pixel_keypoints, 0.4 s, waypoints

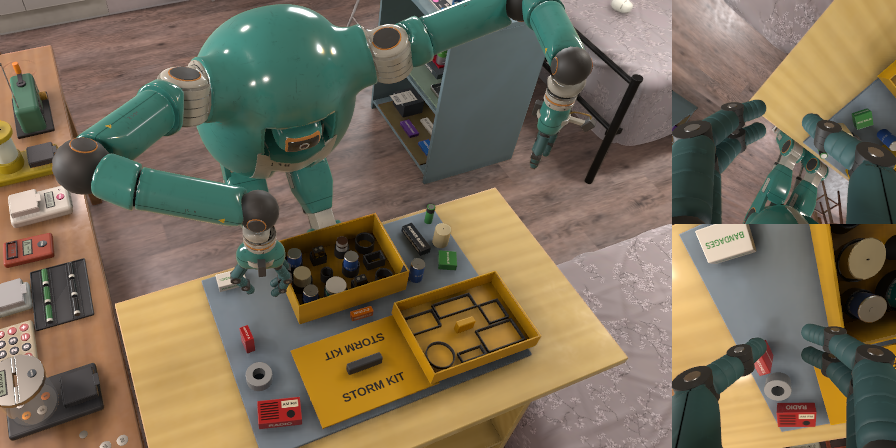R -147 126 1288, -6 63 77, 99 -7 13, 31, tips 0 -25 145, 12 23 147, -12 23 147. L 442 -150 1406, -3 64 77, -47 67 -58, 32, tips 0 25 146, 12 -24 147, -12 -24 147. Base. Camera 1893, 3 -64 -76

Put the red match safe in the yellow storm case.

R404595479395654476423638485t500501500i500500500m500499499 L716333500t500500500i500500500m500500500 B500500500
